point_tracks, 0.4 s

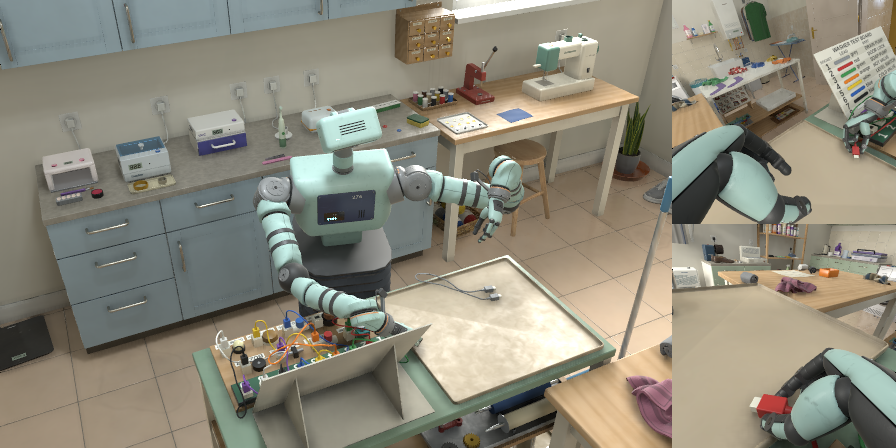R 217 322 1865, 33 36 87, 82 35 -45, 6, tips 13 26 104, 13 53 105, 5 37 58. L 407 33 1895, -48 78 41, -16 -54 83, 16, tips 13 -19 105, 12 -59 105, 5 -36 62. Base. Camera 1320, -2 -84 -55
0: (401.6, 328.0, 1.761)
1: (407.9, 335.5, 1.871)
2: (415.9, 339.5, 1.860)
3: (0.013, 0.026, 0.104)
4: (0.013, 0.053, 0.105)
5: (0.005, 0.037, 0.058)
10: (501.9, 201.3, 1.846)
11: (475.3, 231.0, 1.910)
12: (479.6, 237.9, 1.880)
13: (0.013, -0.019, 0.105)
14: (0.012, -0.059, 0.105)
15: (0.005, -0.036, 0.062)
base: (0.000, 0.000, 0.000)

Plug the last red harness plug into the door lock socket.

0: (402.1, 320.6, 1.746)
1: (409.3, 329.0, 1.855)
2: (415.6, 332.1, 1.846)
3: (0.013, 0.032, 0.103)
4: (0.014, 0.048, 0.104)
5: (0.005, 0.037, 0.056)
10: (501.8, 201.2, 1.846)
11: (475.3, 230.9, 1.910)
12: (479.6, 237.8, 1.880)
14: (0.012, -0.059, 0.106)
15: (0.005, -0.037, 0.062)
